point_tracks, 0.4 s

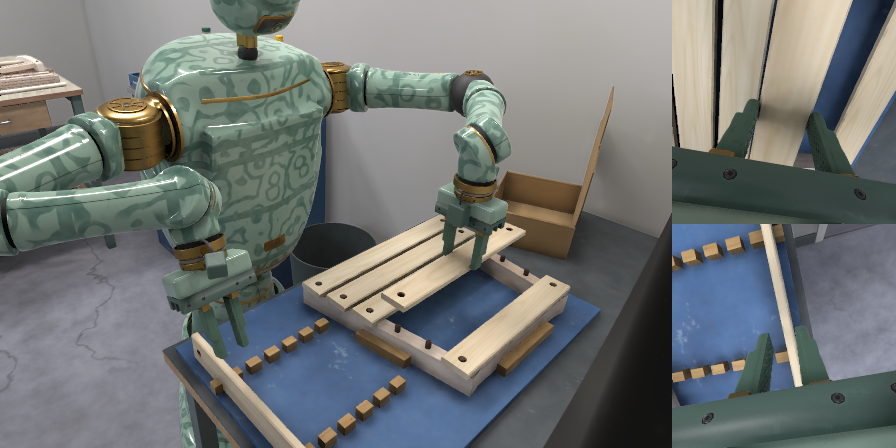R -148 166 675, 24 95 21, -74 32 -59, 24. L 226 56 867, -2 87 49, 67 38 -64, 49. Base. Camera 605, 2 -87 -49
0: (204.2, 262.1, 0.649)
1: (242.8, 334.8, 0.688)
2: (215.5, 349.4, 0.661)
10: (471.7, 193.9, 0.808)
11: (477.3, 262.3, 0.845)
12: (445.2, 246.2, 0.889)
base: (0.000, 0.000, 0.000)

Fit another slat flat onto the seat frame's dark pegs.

0: (205.9, 274.0, 0.656)
1: (244.1, 345.2, 0.695)
2: (217.1, 360.1, 0.669)
10: (470.2, 205.0, 0.817)
11: (473.2, 270.7, 0.858)
12: (446.6, 256.9, 0.895)
